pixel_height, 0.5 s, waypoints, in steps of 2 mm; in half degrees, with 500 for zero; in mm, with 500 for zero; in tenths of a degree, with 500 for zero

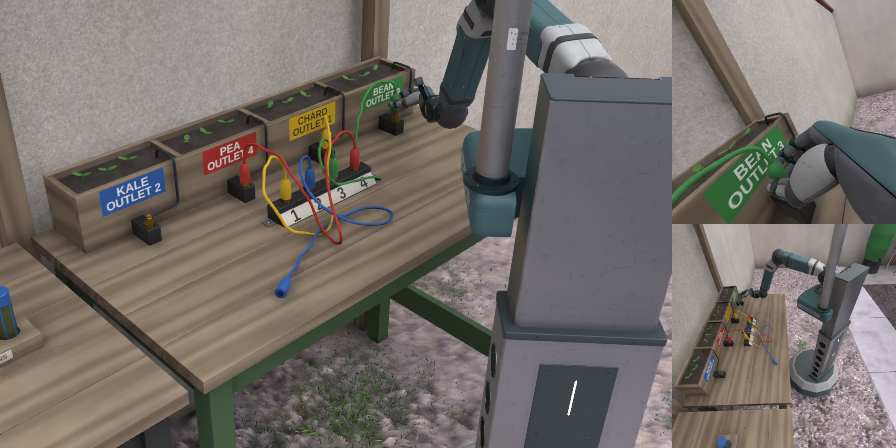R 165 843 1928, -79 38 49, 52 -2 85, 15, tips 16 31 124, 22 61 125, 4 60 124. Base. Camera 1783, 1 53 85, 100 -1 0

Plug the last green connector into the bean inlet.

R396098474499500500485t502542478i498475488m501483492 B500500500
